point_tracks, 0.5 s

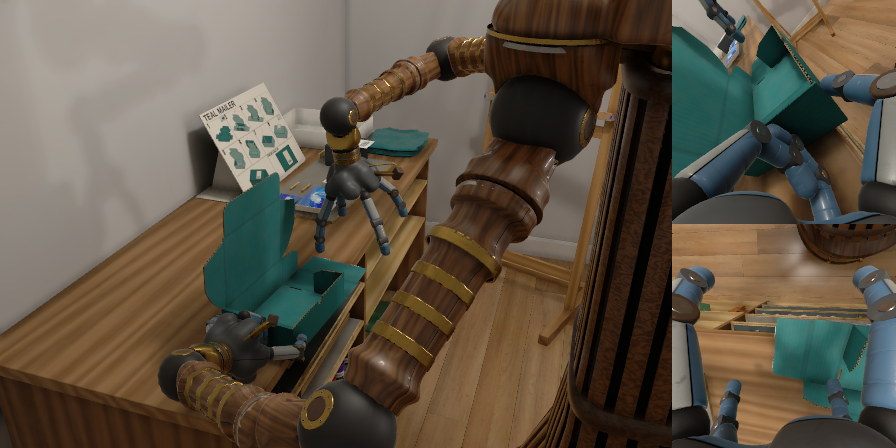R 61 10 1537, 19 84 50, -89 37 -28, 195, tips 0 -110 179, 110 0 179, 1 110 179, -110 0 179. L -132 214 1310, 39 -10 91, 91 18 -37, 154, tips 0 68 176, -28 0 107, 3 -106 177, 15 0 138. Base. Camera 803, 0 -90 -43
0: (351.8, 182.3, 1.477)
1: (400.7, 210.4, 1.567)
2: (319.8, 244.7, 1.507)
3: (0.000, -0.110, 0.179)
4: (0.110, 0.000, 0.179)
5: (0.001, 0.110, 0.179)
6: (-0.110, 0.000, 0.179)
10: (236.6, 346.9, 1.201)
11: (307.9, 341.2, 1.278)
12: (231.1, 320.5, 1.343)
13: (0.000, 0.068, 0.176)
14: (-0.028, 0.000, 0.107)
15: (0.003, -0.106, 0.177)
16: (0.015, 0.000, 0.138)
base: (0.000, 0.000, 0.000)

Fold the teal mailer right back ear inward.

0: (327.6, 186.0, 1.552)
1: (378.6, 217.0, 1.624)
2: (295.1, 242.8, 1.591)
10: (236.7, 346.8, 1.201)
11: (304.5, 340.2, 1.282)
12: (234.2, 321.2, 1.341)
13: (0.000, 0.057, 0.174)
14: (-0.026, 0.000, 0.114)
15: (0.003, -0.090, 0.181)
16: (0.023, 0.000, 0.125)
